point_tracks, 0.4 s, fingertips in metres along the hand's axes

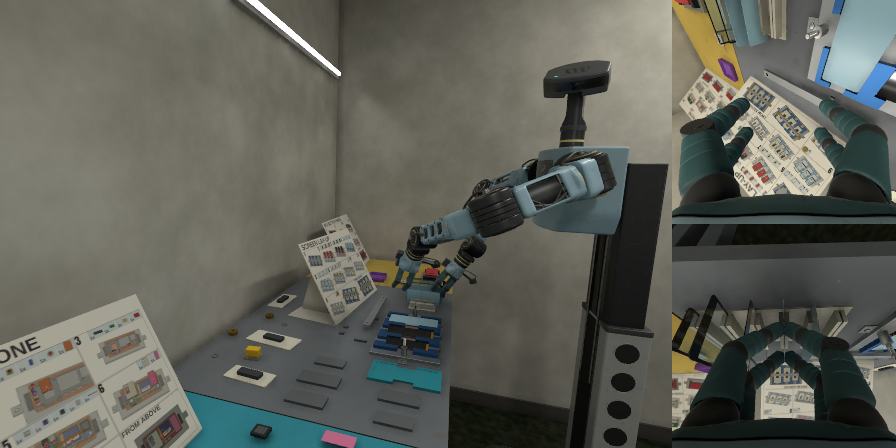R 404 261 1443, -55 79 26, -31 10 -95, 0, tips 19 -6 131, 19 7 131, -19 7 131, -19 -6 131. L 224 175 1245, -16 61 78, -25 74 -63, 72, tips 18 45 131, 19 -44 131, -19 -44 131, -19 44 131. Base. Camera 521, 2 -99 -15
0: (456.3, 265.9, 1.412)
1: (436.9, 288.2, 1.453)
2: (436.7, 289.5, 1.434)
3 thumb: (0.019, -0.006, 0.131)
4 index: (0.019, 0.007, 0.131)
5 middle: (-0.019, 0.007, 0.131)
6 ring: (-0.019, -0.006, 0.131)
10: (411.8, 255.1, 1.152)
11: (398.6, 285.4, 1.216)
12: (402.1, 263.2, 1.274)
13 thumb: (0.018, 0.045, 0.131)
14 index: (0.019, -0.044, 0.131)
15 middle: (-0.019, -0.044, 0.131)
16 ring: (-0.019, 0.044, 0.131)
base: (0.000, 0.000, 0.000)

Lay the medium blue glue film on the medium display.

0: (457.1, 251.4, 1.402)
1: (437.6, 274.3, 1.443)
2: (437.4, 275.5, 1.424)
3 thumb: (0.019, 0.003, 0.127)
4 index: (0.019, -0.006, 0.124)
5 middle: (-0.019, -0.005, 0.125)
6 ring: (-0.019, 0.007, 0.125)
10: (411.8, 255.0, 1.152)
11: (398.6, 285.3, 1.216)
12: (402.1, 263.2, 1.274)
14 index: (0.019, -0.043, 0.131)
15 middle: (-0.019, -0.045, 0.131)
16 ring: (-0.019, 0.045, 0.131)
